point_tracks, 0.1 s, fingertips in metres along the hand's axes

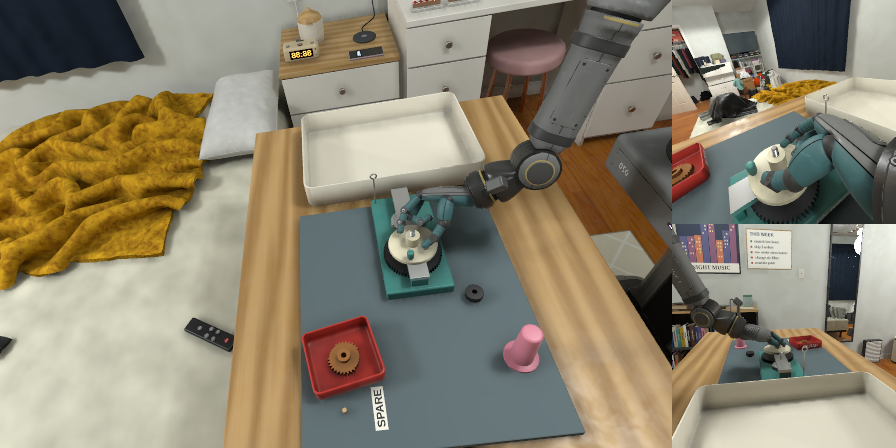R 133 19 693, -49 86 11, -69 -47 55, 26, tips 13 13 104, 13 65 105, 5 36 62. Base. Camera 634, -14 -65 -75
0: (449.8, 172.2, 0.680)
1: (423.9, 240.6, 0.681)
2: (402.5, 227.7, 0.706)
3 thumb: (0.013, 0.013, 0.104)
4 index: (0.013, 0.065, 0.105)
5 middle: (0.005, 0.036, 0.062)
base: (0.000, 0.000, 0.000)

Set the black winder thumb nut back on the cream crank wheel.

0: (451.3, 156.1, 0.653)
1: (424.3, 227.1, 0.655)
2: (402.1, 214.2, 0.680)
